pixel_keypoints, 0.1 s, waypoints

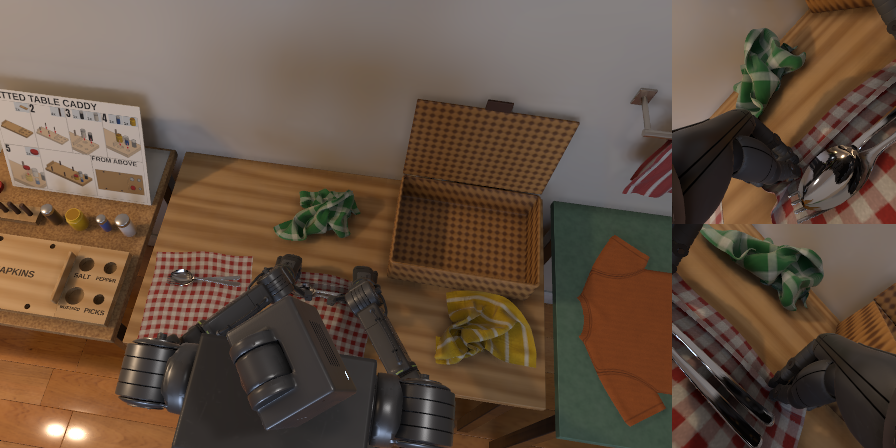R 60 168 1493, 0 45 89, 8 -89 45, 0, tips 13 34 105, 20 42 105, 2 39 105, -10 38 102, -23 40 92. L -110 141 1505, -1 45 89, -22 87 -44, 0, tips 14 -32 106, 19 -43 106, 6 -39 106, -11 -38 103, -23 -40 92. Base. Camera 1420, 1 -45 -89

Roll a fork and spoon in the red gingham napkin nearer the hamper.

R523566497t503525488i496485494m502494497r500500500l500501500 L456549498t502472487i497514494m498507496r500500500l500499500 B500500500
